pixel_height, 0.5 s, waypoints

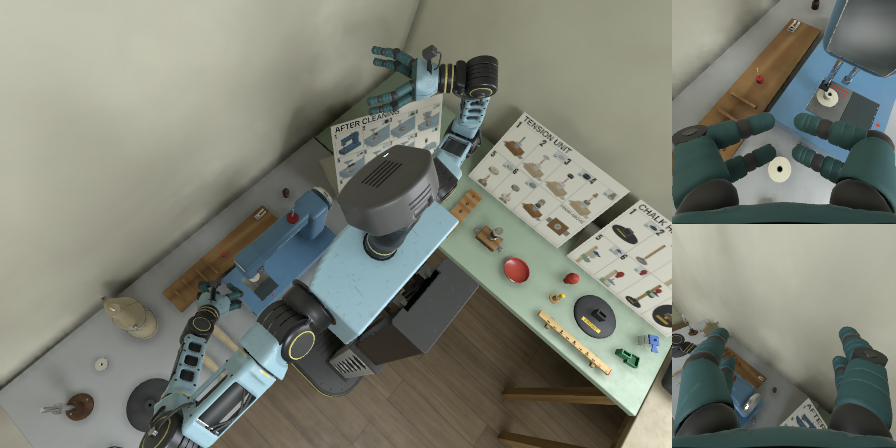R 167 671 627, -95 28 12, 9 -10 99, 112, tips 19 -66 131, 19 66 131, -19 66 131, -19 -66 131. L -195 1196 280, 14 70 70, 98 0 -19, 16, tips 19 16 109, 19 -16 109, -19 -16 109, -19 16 109. Base. Camera 1290, 11 92 38, 99 -12 0

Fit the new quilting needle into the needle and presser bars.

R375079619 L217259096511551495501t500500500i500500500m500500500r500500500 B500500500
